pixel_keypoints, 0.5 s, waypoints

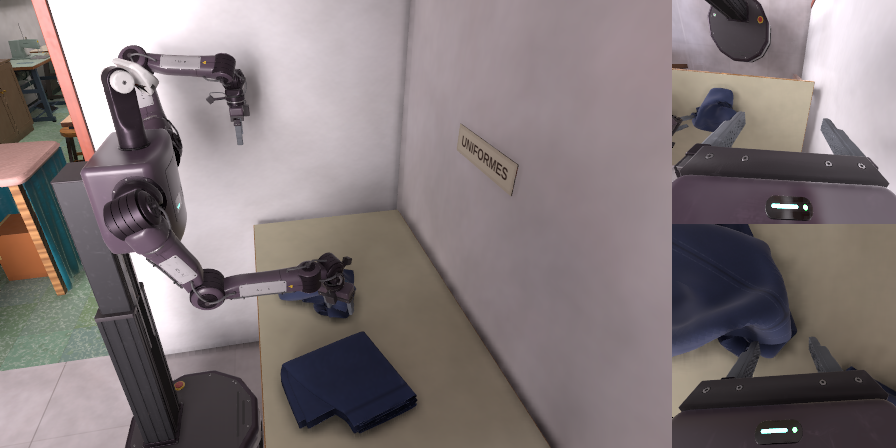R 14 277 1438, 16 72 68, 89 20 -41, 70. L -358 -328 1615, 1 86 51, -18 -50 84, 110. Base. Camera 1033, -1 -86 -52

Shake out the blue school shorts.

R498590503492618503515629503 L400320500 B500500500
